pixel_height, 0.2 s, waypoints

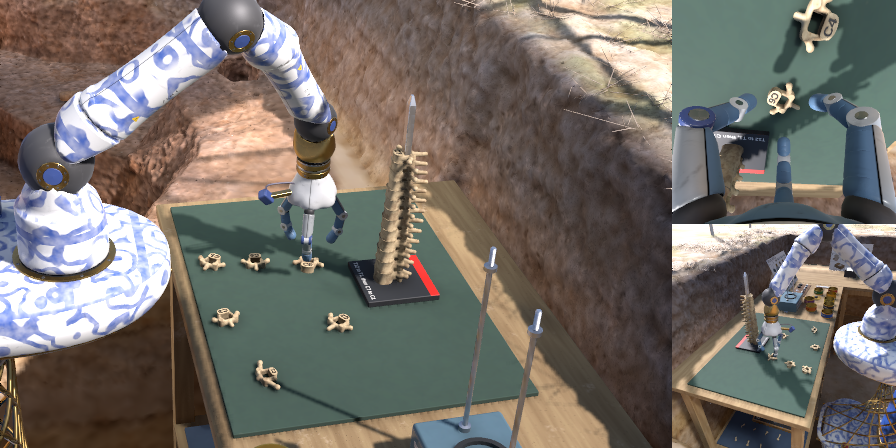R 15 1045 1663, 1 100 4, 9 -4 100, 67, tips 0 -43 146, 35 20 147, -36 20 146. Base. Camera 1110, 3 52 86, 100 -6 0

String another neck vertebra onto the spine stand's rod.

R308247050500500500492t500504500i495497499m504498500 B500500500
